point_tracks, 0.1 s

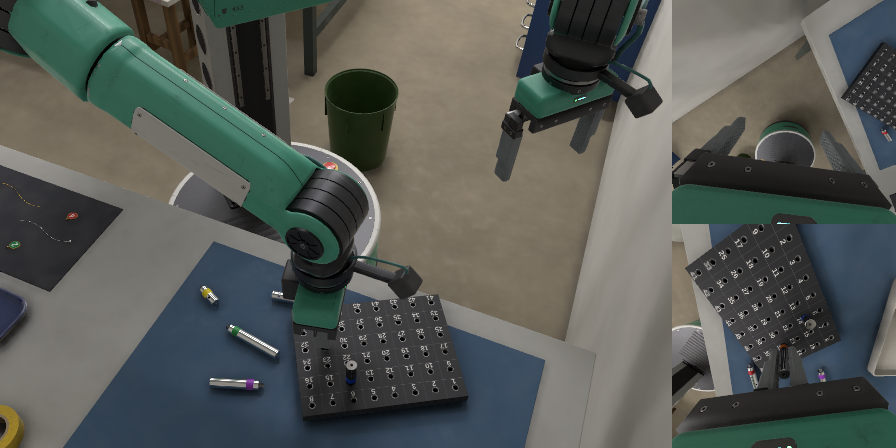R -14 130 782, -1 66 75, -18 73 -65, 14. L 263 -87 816, -1 66 75, -90 32 -30, 110. Camera 729, 1 -66 -75
0: (323.1, 270.0, 0.693)
1: (326.0, 318.4, 0.793)
2: (320.8, 341.8, 0.771)
10: (568.6, 76.0, 0.726)
11: (499.5, 169.7, 0.796)
12: (581.5, 140.0, 0.835)

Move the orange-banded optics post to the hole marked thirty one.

0: (323.7, 270.8, 0.693)
1: (327.3, 314.5, 0.798)
2: (320.4, 347.1, 0.768)
10: (568.7, 75.8, 0.726)
11: (499.5, 169.5, 0.796)
12: (581.4, 139.9, 0.835)
